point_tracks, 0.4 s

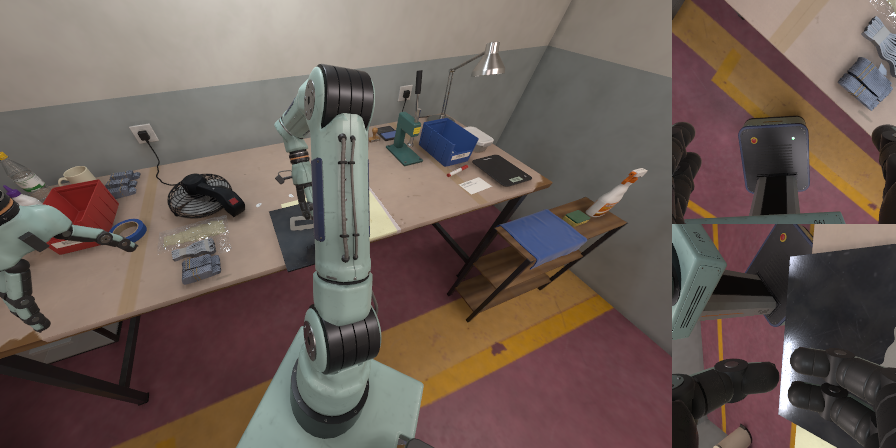R -73 -19 792, 20 95 25, -28 -19 94, 7, tips 0 -16 158, 15 14 160, -15 14 160. L -503 109 494, 0 67 74, 41 -67 61, 152, tips 0 92 177, 15 -91 178, -15 -91 178. Camera 705, 0 -67 -74
0: (303.8, 180.2, 0.762)
1: (313.1, 217.9, 0.779)
2: (311.4, 216.5, 0.804)
3: (0.000, -0.016, 0.158)
4: (0.015, 0.014, 0.160)
5: (-0.015, 0.014, 0.160)
10: (29.1, 239.8, 0.405)
11: (124.3, 245.7, 0.547)
12: (34.2, 316.1, 0.441)
13: (0.000, 0.092, 0.177)
14: (0.015, -0.091, 0.178)
15: (-0.015, -0.091, 0.178)

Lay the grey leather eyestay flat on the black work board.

0: (303.2, 179.6, 0.772)
1: (312.0, 217.0, 0.791)
2: (310.3, 214.6, 0.824)
3: (0.000, -0.021, 0.158)
4: (0.015, 0.020, 0.160)
5: (-0.015, 0.020, 0.160)
10: (29.3, 239.8, 0.405)
11: (124.4, 245.7, 0.547)
12: (34.3, 316.0, 0.441)
